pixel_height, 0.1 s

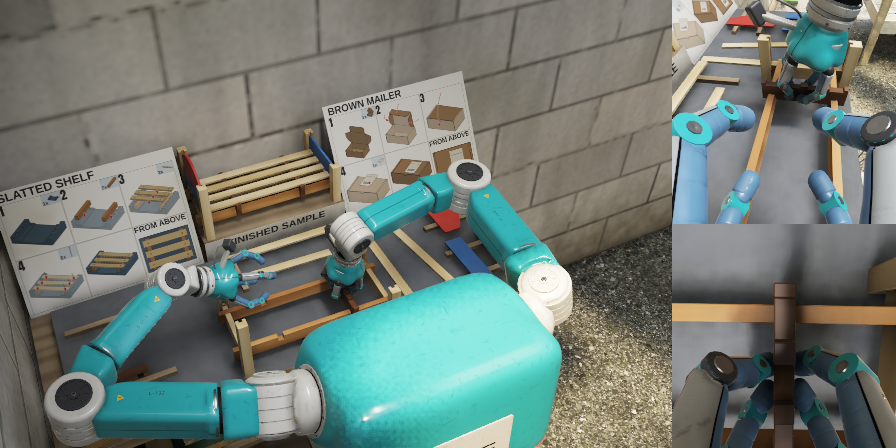R -8 1207 1160, -12 97 23, 92 19 -33, 13, tips 0 -13 123, 14 0 123, 0 13 123, -14 0 122. L -172 1097 1083, 77 43 48, 63 -64 -44, 55, tips 0 34 123, 35 0 123, 0 -34 123, -34 0 123. Base. Camera 1293, -1 66 75, 100 2 0

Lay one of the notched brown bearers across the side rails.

R339286084500500500487t500520488i474496482m500474481r527497481 L260277196500500500501t500500500i500500500m500500500r500500500 B500500500
